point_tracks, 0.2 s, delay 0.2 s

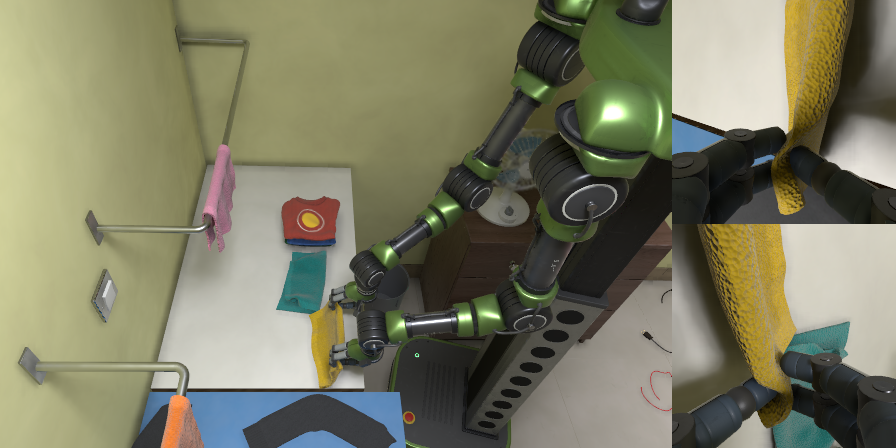R 1 242 1409, -62 43 66, -79 -41 -47, 0, tips 0 -11 143, 12 6 145, -12 6 145. L 4 375 1286, -61 44 66, 79 41 46, 0, tips 0 11 143, 12 -7 146, -12 -7 145. Base. Camera 2075, 5 -68 -73
0: (361.3, 290.1, 1.330)
1: (337.8, 304.7, 1.413)
2: (332.6, 302.5, 1.404)
3: (0.000, -0.011, 0.143)
4: (0.012, 0.006, 0.145)
5: (-0.012, 0.006, 0.145)
10: (365.3, 348.4, 1.207)
11: (339.5, 360.7, 1.291)
12: (333.7, 358.7, 1.281)
13: (0.000, 0.011, 0.143)
14: (0.012, -0.007, 0.146)
15: (-0.012, -0.007, 0.145)
base: (0.000, 0.000, 0.000)

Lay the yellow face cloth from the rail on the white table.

0: (367.7, 293.0, 1.344)
1: (344.5, 307.5, 1.429)
2: (339.4, 305.4, 1.419)
3: (0.000, 0.007, 0.135)
4: (0.012, -0.009, 0.138)
5: (-0.012, -0.008, 0.139)
10: (372.2, 350.9, 1.221)
11: (346.7, 362.9, 1.306)
12: (341.1, 361.0, 1.297)
13: (0.000, -0.007, 0.135)
14: (0.012, 0.007, 0.138)
15: (-0.012, 0.007, 0.138)
